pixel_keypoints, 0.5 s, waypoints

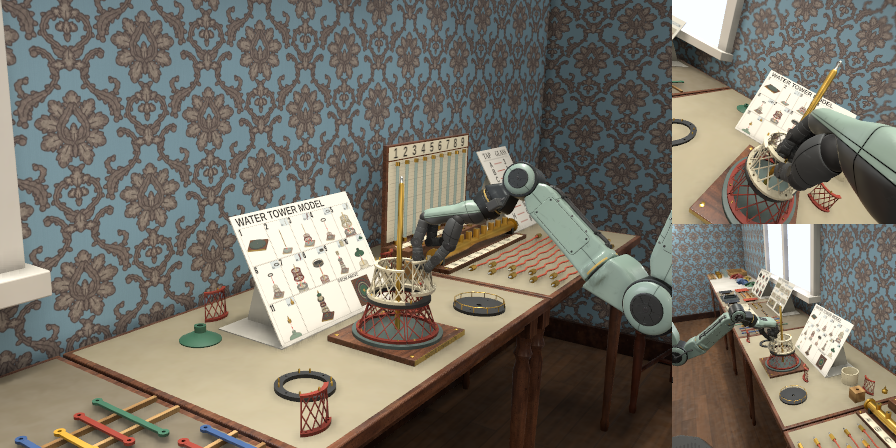R 189 83 1488, -33 93 17, -81 -37 45, 0, tips 19 50 148, 30 66 150, 8 62 149, -14 51 68. Base. Camera 1348, 1 -98 -22

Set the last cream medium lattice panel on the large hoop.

R608480501591562502582557502t501515495i499492497m499493496r500501499 B500500500
